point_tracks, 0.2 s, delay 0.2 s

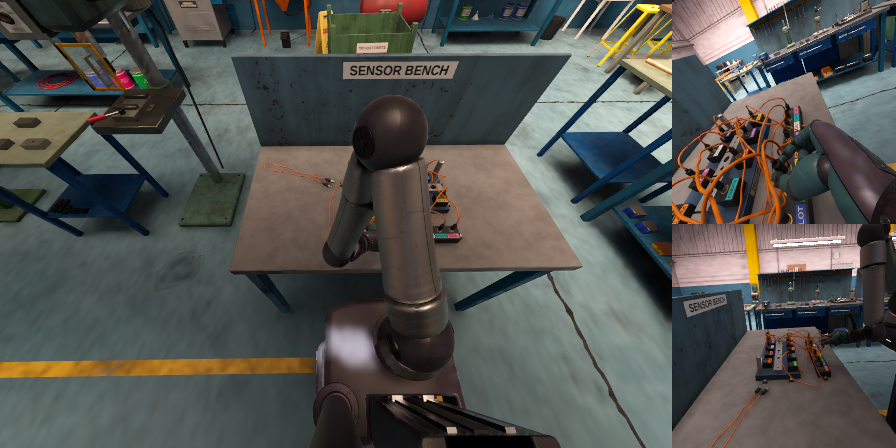R 155 -2 751, 20 -43 88, 97 21 -12, 4, tips 15 33 124, 16 58 125, 6 46 63, -11 43 56, -22 42 51. Base. Head 0 57. Camera 764, 0 -54 -84
0: (380.6, 240.2, 0.645)
1: (377.9, 221.7, 0.753)
2: (384.8, 223.2, 0.750)
3: (0.015, 0.033, 0.124)
4: (0.016, 0.058, 0.125)
5: (0.006, 0.046, 0.063)
6: (-0.011, 0.043, 0.056)
7: (-0.022, 0.042, 0.051)
base: (0.000, 0.000, 0.000)
head: (0.000, 1.000)

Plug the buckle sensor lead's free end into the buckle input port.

0: (378.1, 246.3, 0.712)
1: (377.4, 225.1, 0.811)
2: (382.9, 226.3, 0.808)
3: (0.016, 0.044, 0.120)
4: (0.018, 0.046, 0.121)
6: (-0.011, 0.043, 0.055)
